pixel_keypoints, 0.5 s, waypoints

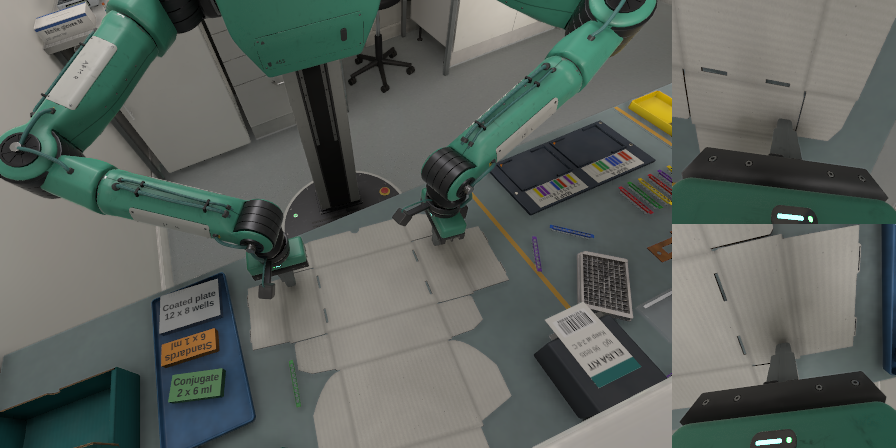R -100 122 761, 15 57 81, -97 26 -1, 0. L 223 33 766, 14 57 81, -22 -78 59, 0. Base. Camera 689, -14 -56 -81

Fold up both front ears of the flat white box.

R451524506469565506460569506 L617455506608501506612511506 B500500500
